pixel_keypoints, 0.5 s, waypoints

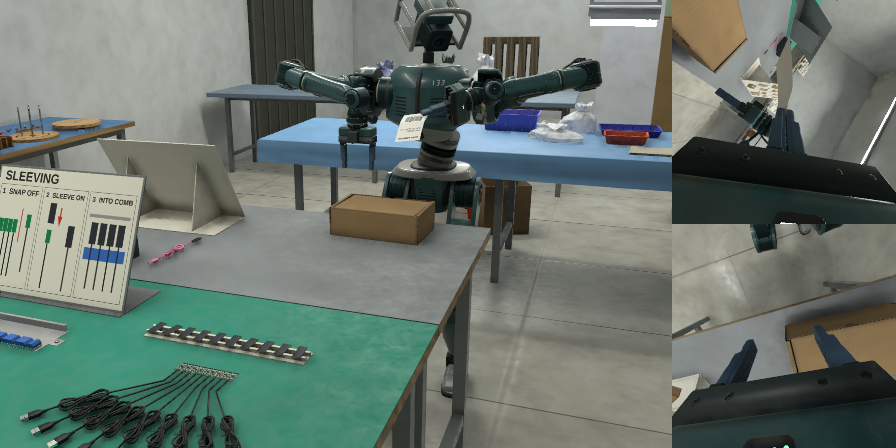R 69 -185 2106, 2 95 31, 91 11 -39, 80. L 261 -320 1954, -95 31 -9, -19 -75 -64, 0. Base. Camera 1436, -2 -95 -31

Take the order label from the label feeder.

R527347474 L619342503581355503581363502 B500500500
